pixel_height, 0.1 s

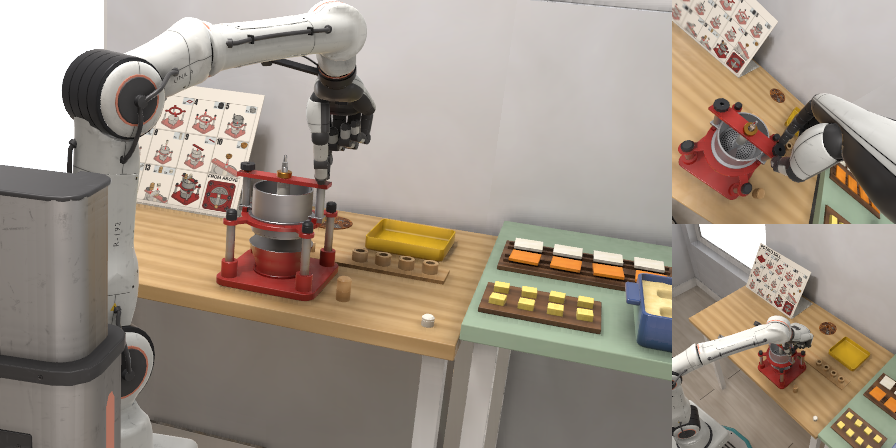R 8 374 1515, 0 100 0, 16 0 99, 14, tips 21 41 177, 22 89 178, 10 63 99, -14 59 88, -31 58 79. Base. Camera 596, 2 30 95, 100 -8 0

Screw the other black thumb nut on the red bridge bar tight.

R323168223500500500502t491500500i509501500m500500500r500500500l501500500 B500500500
